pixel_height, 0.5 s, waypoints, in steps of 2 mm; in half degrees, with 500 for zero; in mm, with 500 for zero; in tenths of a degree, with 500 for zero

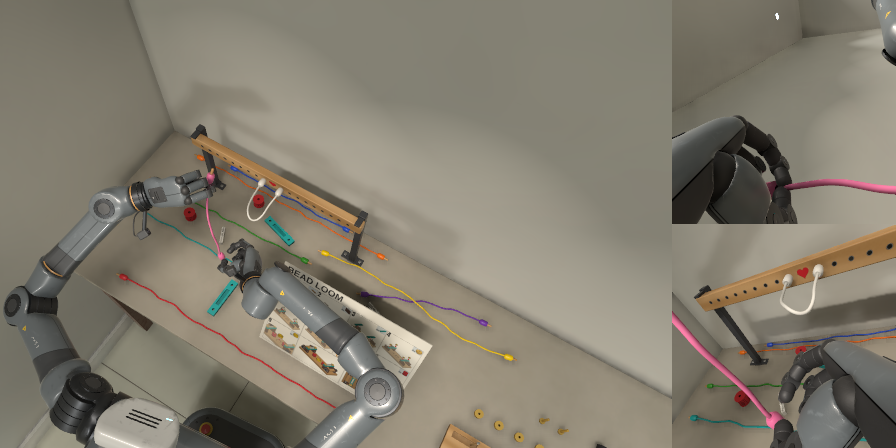R -205 1242 521, -78 55 30, 47 21 86, 7, tips 17 30 108, 25 62 109, 6 44 75, -13 40 67. L -213 984 592, 75 27 60, -59 69 43, 0, tips 17 -38 107, 24 -51 108, 6 -45 63, -14 -43 56. Base. Camera 1465, 6 89 45, 100 -7 0

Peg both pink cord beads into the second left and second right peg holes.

R224258106495503506501t500500500i500500500m500500500r500500500 L209180243501500500501t501494497i500505497m500500501r500500500 B500500500
